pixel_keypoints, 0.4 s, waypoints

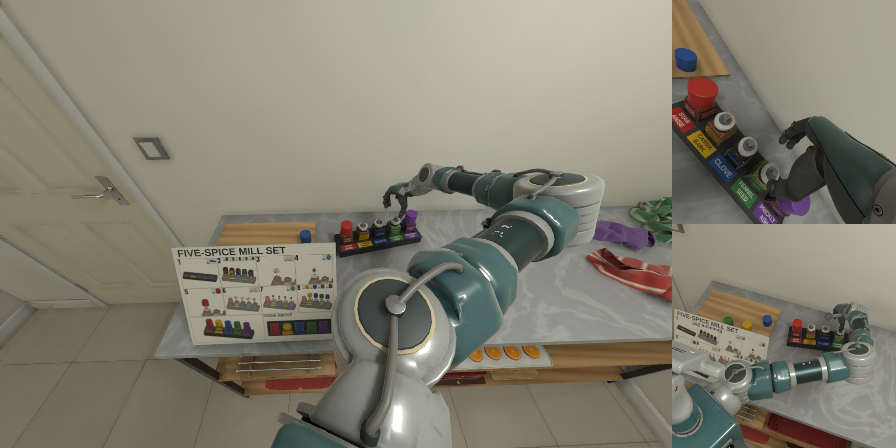R 218 -54 838, 0 71 70, -50 -61 62, 55, tips 15 11 125, 24 81 126, 6 82 126, -10 40 62, -22 40 56. Base. Head -70 45. Camera 711, 0 -71 -71

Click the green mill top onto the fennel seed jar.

R519446474524493483511480469t500501500i500500500m500500500r500500503l501500503 B500500500 E500500
